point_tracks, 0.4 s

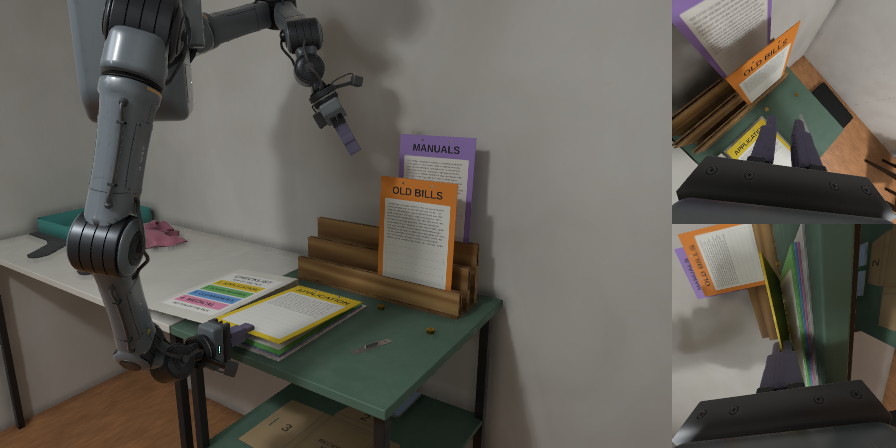R -204 243 1248, 58 -16 80, -2 98 21, 2. L 41 -181 1301, 50 85 15, 1 17 -99, 24. Base. Camera 595, -1 -96 -26
0: (205.5, 347.1, 1.152)
1: (245.7, 324.7, 1.246)
2: (245.8, 333.6, 1.250)
10: (326.9, 102.5, 1.283)
11: (352.7, 147.3, 1.279)
12: (352.0, 146.8, 1.323)
base: (0.000, 0.000, 0.000)

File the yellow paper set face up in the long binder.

0: (205.3, 347.9, 1.152)
1: (245.5, 322.0, 1.243)
2: (245.8, 337.0, 1.251)
10: (327.0, 102.5, 1.283)
11: (352.7, 147.3, 1.279)
12: (352.0, 146.7, 1.323)
